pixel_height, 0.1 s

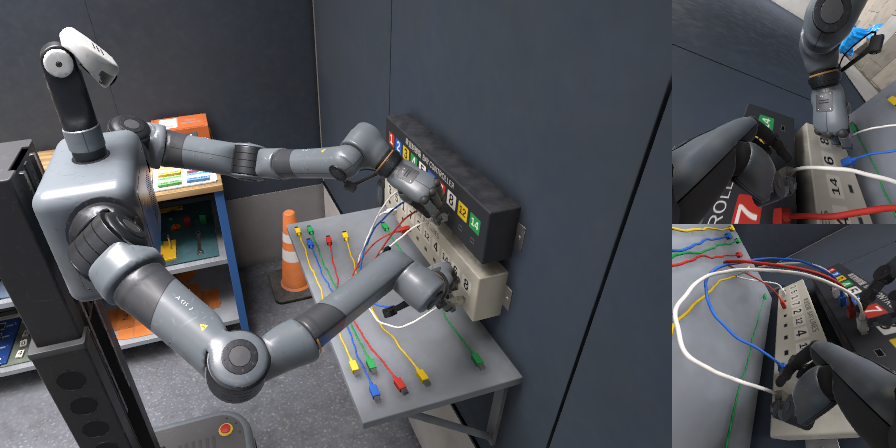R 222 749 820, 52 84 15, 4 -19 98, 9, tips 16 28 124, 25 63 124, 6 44 65, -13 42 57. L 191 588 916, 51 85 16, -60 21 77, 9, tips 15 -28 123, 25 -64 125, 6 -45 64, -13 -42 57. Base. Camera 870, -2 55 84, 100 4 0

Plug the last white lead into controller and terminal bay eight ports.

R446299119499501504504t500498500i501502500m500500506r500499505 L431216280501504504504t501502500i501497500m500502507r500501506 B500500500
